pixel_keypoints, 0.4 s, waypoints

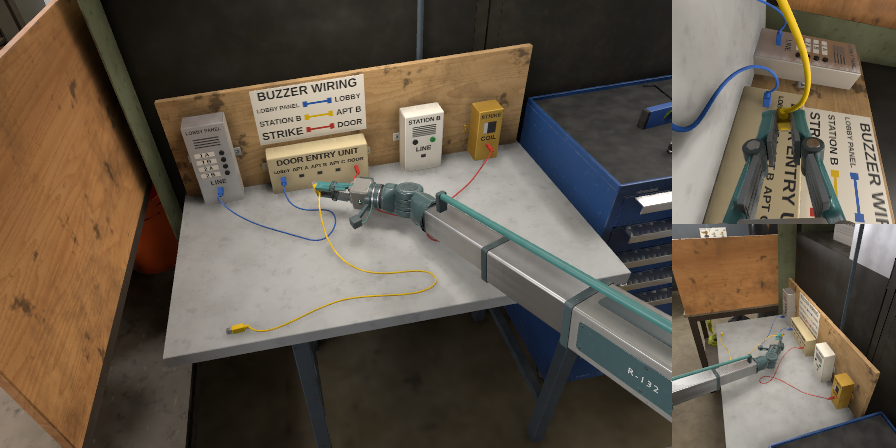R -34 -90 1255, -93 -14 33, -18 -61 -77, 12. Base. Camera 824, -9 -75 -65

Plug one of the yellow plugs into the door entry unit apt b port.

R531463525491452528491443538 B500500500
